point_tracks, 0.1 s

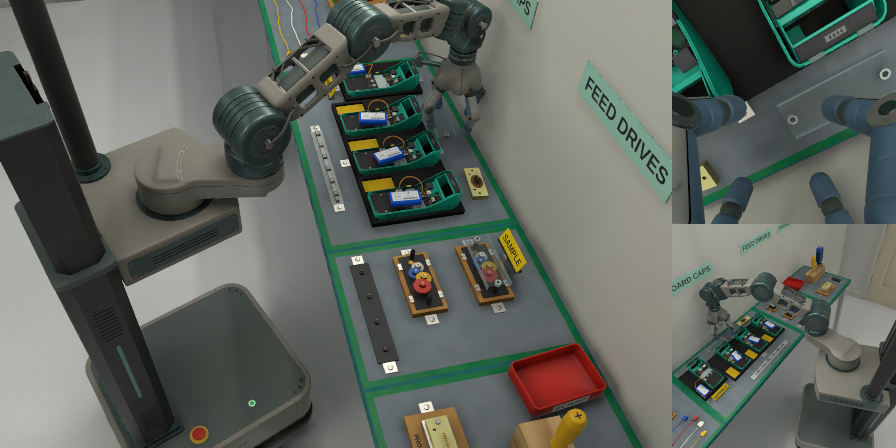R 275 -256 1525, 0 67 75, 89 -34 31, 85, tips 0 -56 157, 56 0 157, 0 48 158, -56 0 158. Base. Camera 1021, 1 -67 -74
0: (458.2, 72.6, 1.435)
1: (432.4, 121.7, 1.508)
2: (468.9, 108.8, 1.541)
3: (0.000, -0.056, 0.157)
4: (0.056, 0.000, 0.157)
5: (0.000, 0.048, 0.158)
6: (-0.056, 0.000, 0.158)
base: (0.000, 0.000, 0.000)

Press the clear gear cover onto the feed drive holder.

0: (462.6, 68.6, 1.433)
1: (434.4, 122.5, 1.494)
2: (473.7, 101.2, 1.550)
4: (0.056, 0.000, 0.158)
5: (0.000, 0.076, 0.153)
